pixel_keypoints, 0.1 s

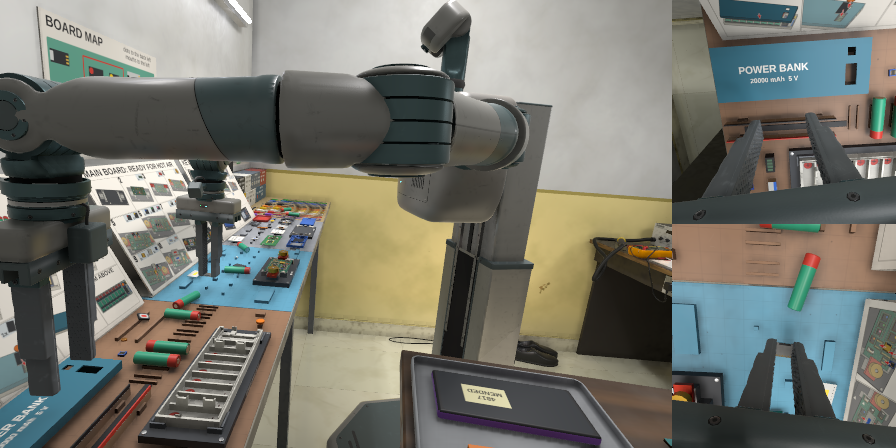R -286 104 836, -7 97 22, -99 -10 11, 18. L -294 153 402, -7 97 21, -4 -22 97, 50. Base. Camera 352, 7 -97 -21

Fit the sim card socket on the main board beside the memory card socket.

R393470549397546548389544545 L220550501250680501207738501 B500500500
